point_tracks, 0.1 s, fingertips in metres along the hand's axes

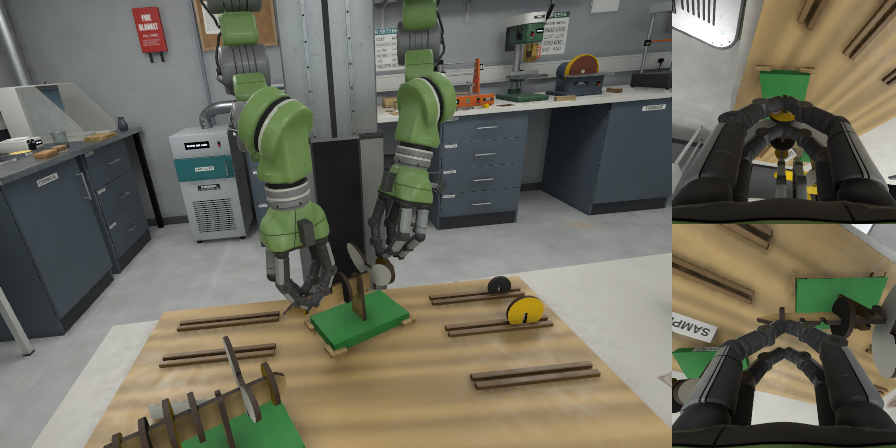R -46 106 578, 11 91 40, 87 -29 41, 0, tips 19 -5 146, 18 7 147, -18 6 147, -18 -6 147. L 96 47 663, -19 96 23, 50 29 -82, 0, tips 18 6 146, 18 -7 146, -18 -7 146, -18 6 145. Base. Camera 442, -8 -92 -39
0: (292.2, 220.9, 0.529)
1: (298.7, 295.4, 0.574)
2: (310.5, 290.6, 0.582)
3 thumb: (0.019, -0.005, 0.146)
4 index: (0.018, 0.007, 0.147)
5 middle: (-0.018, 0.006, 0.147)
6 ring: (-0.018, -0.006, 0.147)
10: (405.9, 182.2, 0.636)
11: (393.7, 251.8, 0.655)
12: (386.6, 247.8, 0.671)
13 thumb: (0.018, 0.006, 0.146)
14 index: (0.018, -0.007, 0.146)
15 middle: (-0.018, -0.007, 0.146)
16 ring: (-0.018, 0.006, 0.145)
base: (0.000, 0.000, 0.000)

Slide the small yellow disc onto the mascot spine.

0: (292.3, 222.3, 0.531)
1: (299.0, 296.5, 0.575)
2: (310.8, 291.7, 0.583)
3 thumb: (0.019, 0.005, 0.141)
4 index: (0.018, -0.010, 0.138)
5 middle: (-0.018, -0.010, 0.139)
6 ring: (-0.018, 0.010, 0.139)
10: (406.1, 183.8, 0.637)
11: (394.1, 253.2, 0.656)
12: (387.0, 249.1, 0.673)
13 thumb: (0.018, 0.004, 0.145)
14 index: (0.018, -0.003, 0.145)
15 middle: (-0.018, -0.003, 0.145)
16 ring: (-0.018, 0.003, 0.144)
